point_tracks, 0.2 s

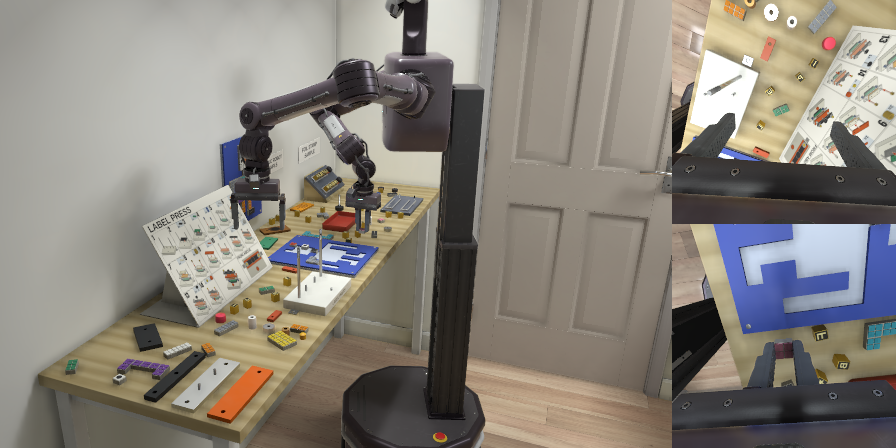R 91 12 2024, 0 94 34, -91 -14 39, 19. L -202 2 1578, 0 94 34, -100 -2 4, 110. Base. Camera 766, 1 -94 -34
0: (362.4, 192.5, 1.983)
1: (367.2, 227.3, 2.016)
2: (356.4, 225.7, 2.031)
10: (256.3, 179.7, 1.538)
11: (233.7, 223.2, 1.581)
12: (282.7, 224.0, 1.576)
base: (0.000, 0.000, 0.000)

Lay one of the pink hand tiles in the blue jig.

0: (357.1, 196.6, 1.969)
1: (360.9, 231.5, 2.003)
2: (352.1, 230.3, 2.014)
10: (256.8, 179.5, 1.539)
11: (234.1, 223.1, 1.582)
12: (283.2, 223.9, 1.577)
